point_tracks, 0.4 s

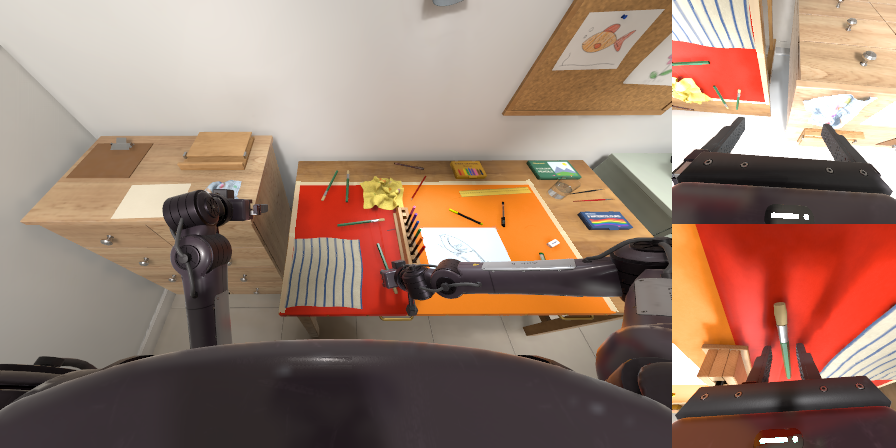R 183 162 762, -11 8 99, -98 18 -12, 34. L -251 -43 598, 0 -11 99, -100 -1 0, 110. Base. Head 0 56. Camera 1489, 0 -56 -83
0: (403.5, 276.2, 0.643)
1: (396.4, 269.0, 0.765)
2: (381.4, 272.4, 0.758)
10: (217.9, 209.1, 0.479)
11: (216.9, 206.9, 0.598)
12: (265.6, 207.2, 0.599)
base: (0.000, 0.000, 0.000)
head: (0.000, 0.977)

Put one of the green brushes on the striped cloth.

0: (403.5, 276.4, 0.644)
1: (396.5, 269.2, 0.767)
2: (381.5, 272.5, 0.760)
10: (218.0, 209.1, 0.479)
11: (217.0, 207.0, 0.599)
12: (265.6, 207.2, 0.599)
head: (-0.003, 0.977)
